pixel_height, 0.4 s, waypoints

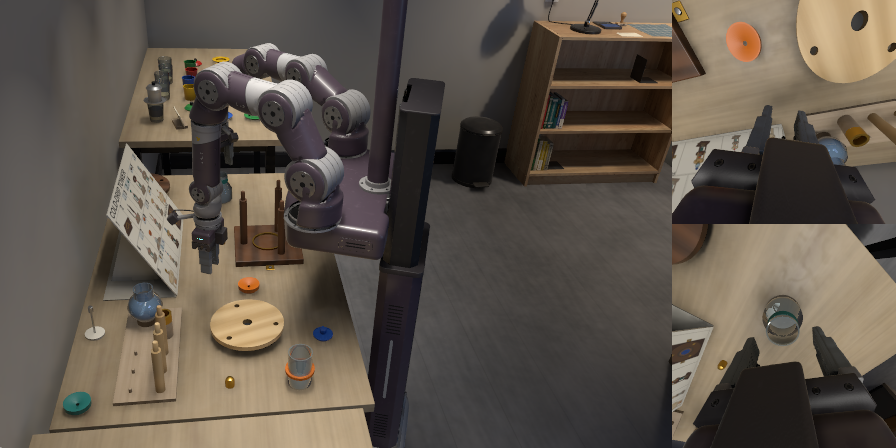R -334 976 1936, 0 100 0, 59 0 81, 78. L -272 979 1370, -1 100 0, -24 0 -97, 34. Base. Camera 1103, 3 52 85, 100 -6 0

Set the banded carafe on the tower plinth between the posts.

R218175086500500500500 L209263125 B500500500
